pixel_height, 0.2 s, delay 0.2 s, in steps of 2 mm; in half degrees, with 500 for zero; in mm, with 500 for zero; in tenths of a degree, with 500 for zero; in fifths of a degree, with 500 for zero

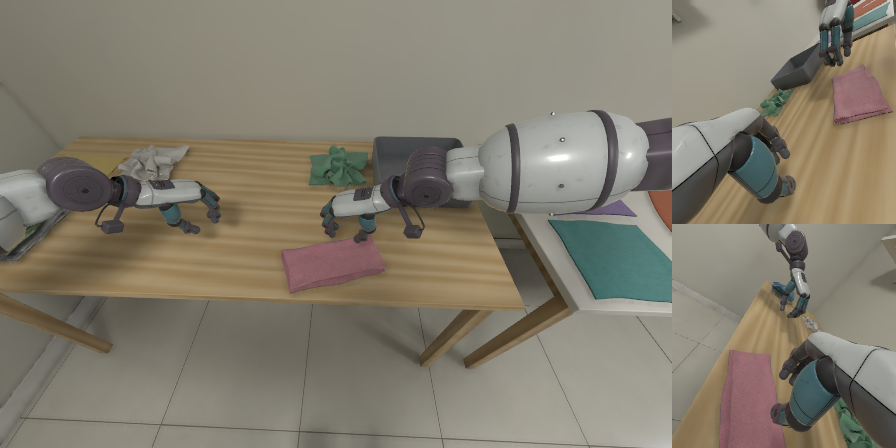R 24 490 399, -11 99 12, -95 -14 28, 43, tips 21 26 153, 30 90 155, 6 90 155. L -345 490 437, 6 99 12, -70 13 -70, 30, tips 21 -33 153, 30 -83 155, 6 -83 154. Base. Head 0 49. Camera 1395, 0 75 66, 100 0 0

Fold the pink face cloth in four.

R317239447493477495501t500500500i500500500m500500500 L202221452500500500500t500500500m500500500 B500500500
